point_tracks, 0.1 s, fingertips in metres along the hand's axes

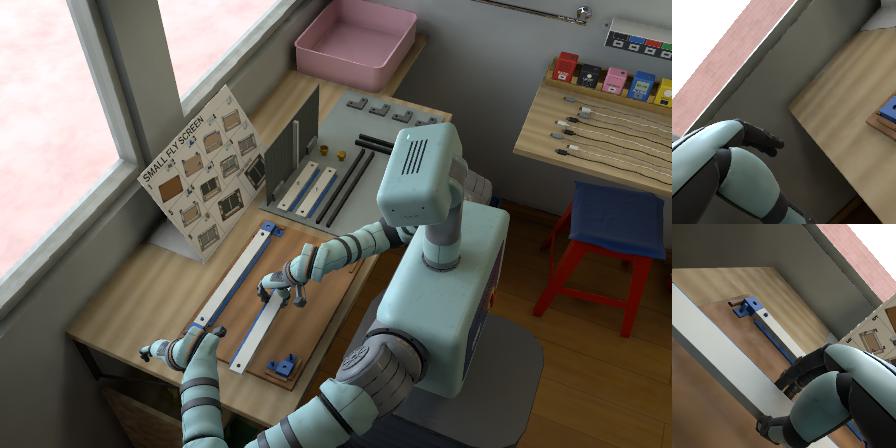R -149 189 1572, -2 69 73, -94 -27 23, 27, tips 13 19 104, 18 59 105, 3 59 105. L -363 305 1402, -9 62 78, 90 38 -20, 81, tips 13 10 103, 18 -89 104, 3 -90 105. Base. Camera 1384, 0 -66 -75
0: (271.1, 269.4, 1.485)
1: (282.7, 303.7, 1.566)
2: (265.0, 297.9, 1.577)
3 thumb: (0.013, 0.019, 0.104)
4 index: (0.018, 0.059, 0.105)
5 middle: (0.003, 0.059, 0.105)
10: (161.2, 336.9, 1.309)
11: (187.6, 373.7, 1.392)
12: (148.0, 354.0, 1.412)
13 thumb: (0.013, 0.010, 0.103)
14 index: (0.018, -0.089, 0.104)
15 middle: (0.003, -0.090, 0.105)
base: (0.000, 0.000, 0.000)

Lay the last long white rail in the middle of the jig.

0: (270.7, 269.7, 1.484)
1: (279.5, 303.0, 1.567)
2: (267.4, 299.1, 1.575)
3 thumb: (0.014, 0.031, 0.101)
4 index: (0.018, 0.049, 0.103)
5 middle: (0.004, 0.056, 0.104)
10: (160.6, 337.6, 1.308)
11: (187.1, 374.2, 1.392)
12: (147.5, 354.6, 1.412)
base: (-0.016, -0.047, -0.002)
